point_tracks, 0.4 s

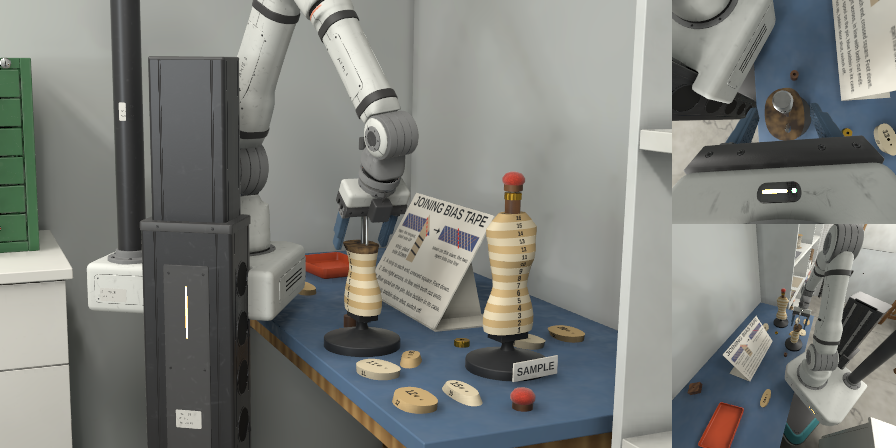R 43 27 1671, -20 76 62, 93 -5 36, 74. Base. Camera 495, 1 -99 -17
0: (375.6, 184.7, 1.596)
1: (334.7, 240.3, 1.654)
2: (384.8, 237.1, 1.688)
base: (0.000, 0.000, 0.000)

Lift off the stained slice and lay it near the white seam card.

0: (375.7, 184.7, 1.596)
1: (346.7, 239.5, 1.662)
2: (373.7, 237.8, 1.680)
